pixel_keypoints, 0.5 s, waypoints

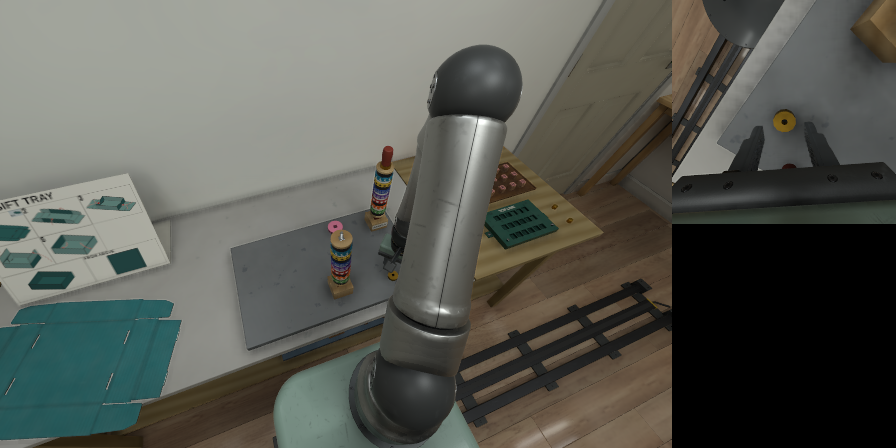R 175 133 845, 0 61 79, -89 -36 28, 47. Base. Head -19 52. Camera 818, 0 -61 -79

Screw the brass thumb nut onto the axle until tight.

R562542534 B500500500 E499500
